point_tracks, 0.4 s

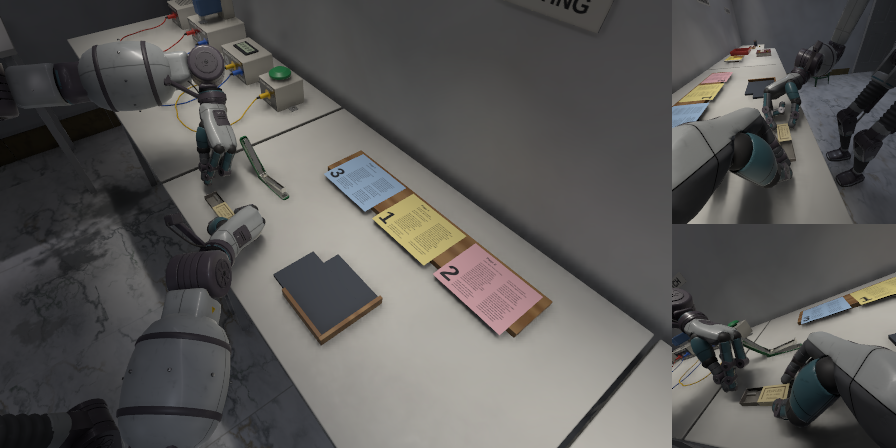R -242 -15 888, -47 -16 87, 83 -41 37, 14, tips 22 34 153, 23 83 155, 9 54 85. L -310 -115 948, -35 81 46, -70 -55 45, 0, tips 21 -50 154, 25 -66 155, 9 -54 86. Base. Camera 1453, 0 -66 -75
0: (242.1, 225.0, 0.783)
1: (221.1, 219.5, 0.881)
2: (235.4, 213.4, 0.894)
3: (0.022, 0.034, 0.153)
4: (0.023, 0.083, 0.155)
5: (0.009, 0.054, 0.085)
10: (217.2, 129.4, 0.892)
11: (204.6, 173.3, 0.952)
12: (209.2, 177.5, 0.943)
13: (0.021, -0.050, 0.154)
14: (0.025, -0.066, 0.155)
15: (0.009, -0.054, 0.086)
base: (0.000, 0.000, 0.000)

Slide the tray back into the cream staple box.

0: (242.3, 225.1, 0.784)
1: (224.3, 218.3, 0.884)
2: (232.6, 214.8, 0.892)
3: (0.022, 0.037, 0.152)
4: (0.023, 0.079, 0.154)
5: (0.009, 0.055, 0.085)
10: (219.7, 140.5, 0.891)
11: (206.2, 183.6, 0.951)
12: (210.9, 187.9, 0.942)
13: (0.021, -0.051, 0.153)
14: (0.025, -0.065, 0.155)
15: (0.009, -0.054, 0.092)
